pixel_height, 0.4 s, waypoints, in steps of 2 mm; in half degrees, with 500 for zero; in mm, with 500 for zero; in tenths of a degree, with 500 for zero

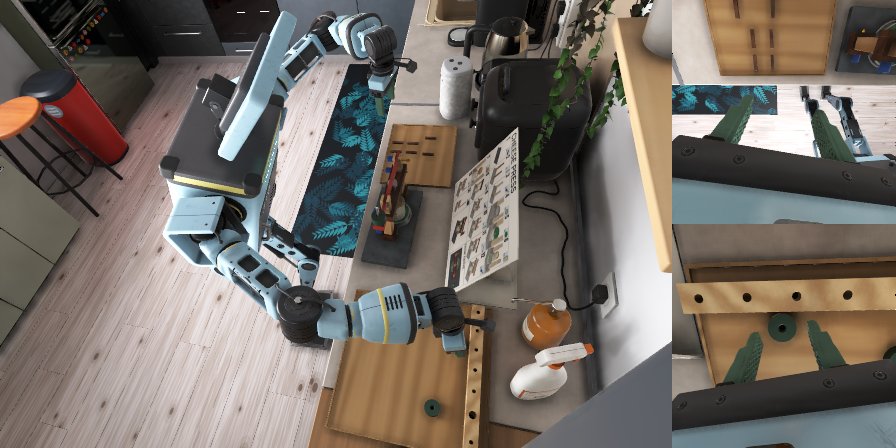R 129 1074 363, 20 98 -2, -4 -2 -100, 54. L 9 873 1057, 0 100 0, -45 0 -90, 70. Base. Camera 2028, -14 81 57, 99 17 0

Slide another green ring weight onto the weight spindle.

R457342463500500500500 L385103577500500500500
